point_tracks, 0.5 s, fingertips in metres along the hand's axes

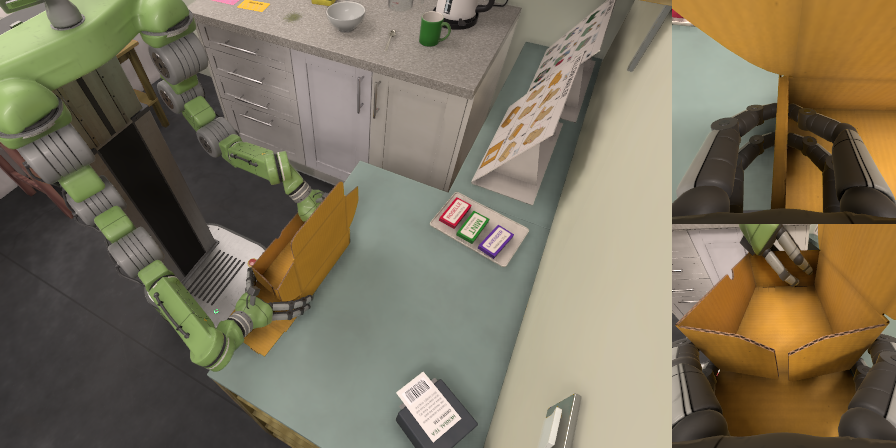R -143 164 1067, 50 -43 75, 85 40 -33, 126, tips 19 -87 137, 18 89 136, -18 85 139, -18 -86 139. L 6 26 1151, 63 69 37, -52 72 -46, 3, tips 19 9 144, 18 -11 144, -18 -11 142, -18 9 140. Base. Camera 976, -4 -59 -81
0: (251.1, 312.2, 0.977)
1: (258.9, 272.9, 1.092)
2: (303.6, 298.0, 1.043)
3 thumb: (0.019, -0.087, 0.137)
4 index: (0.018, 0.089, 0.136)
5 middle: (-0.018, 0.085, 0.139)
6 ring: (-0.018, -0.086, 0.139)
10: (309.8, 202.5, 1.107)
11: (335.1, 235.3, 1.145)
12: (339.3, 229.4, 1.156)
13 thumb: (0.019, 0.009, 0.144)
14 index: (0.018, -0.011, 0.144)
15 middle: (-0.018, -0.011, 0.142)
16 ring: (-0.018, 0.009, 0.140)
base: (0.000, 0.000, 0.000)

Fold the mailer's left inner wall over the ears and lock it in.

0: (251.3, 312.1, 0.977)
1: (259.0, 272.8, 1.092)
2: (303.8, 297.8, 1.044)
3 thumb: (0.018, -0.086, 0.138)
4 index: (0.018, 0.086, 0.138)
5 middle: (-0.018, 0.078, 0.141)
6 ring: (-0.018, -0.077, 0.143)
10: (310.6, 205.2, 1.118)
11: (335.5, 237.5, 1.158)
12: (339.1, 232.4, 1.167)
13 thumb: (0.019, 0.007, 0.144)
14 index: (0.019, -0.001, 0.141)
15 middle: (-0.018, -0.013, 0.143)
16 ring: (-0.018, 0.014, 0.142)
